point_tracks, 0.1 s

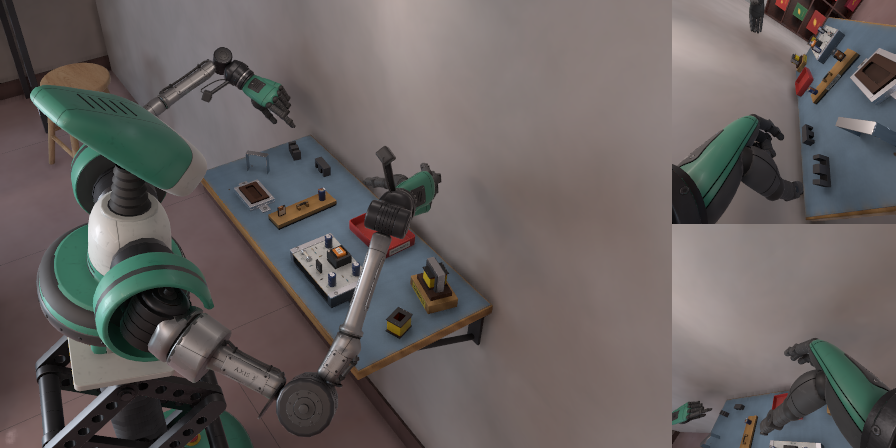R 118 -93 1456, -33 -25 91, 94 -22 28, 96, tips 15 -12 123, 21 106 124, 4 106 125, -13 107 122, -28 104 102. L -143 -272 2026, 52 62 59, -61 -22 76, 48, tips 15 -4 124, 15 -90 125, 6 -44 75, -10 -40 66, -21 -39 59. Base. Camera 1205, -1 -76 -64
0: (423.9, 187.4, 1.347)
1: (368.7, 180.8, 1.440)
2: (424.1, 168.7, 1.472)
3: (0.015, -0.012, 0.123)
4: (0.021, 0.106, 0.124)
5: (0.004, 0.106, 0.125)
6: (-0.013, 0.107, 0.122)
7: (-0.028, 0.104, 0.102)
10: (255.0, 88.2, 1.955)
11: (274.3, 119.3, 2.051)
12: (288.3, 122.2, 2.000)
13: (0.015, -0.004, 0.124)
14: (0.015, -0.090, 0.125)
15: (0.006, -0.044, 0.075)
16: (-0.010, -0.040, 0.066)
17: (-0.021, -0.039, 0.059)
base: (0.000, 0.000, 0.000)

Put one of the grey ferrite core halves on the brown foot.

0: (423.8, 187.4, 1.346)
1: (368.7, 180.8, 1.440)
2: (424.0, 168.6, 1.472)
10: (261.5, 94.5, 1.972)
11: (281.5, 121.1, 2.074)
12: (292.4, 129.2, 2.022)
15: (0.006, -0.044, 0.074)
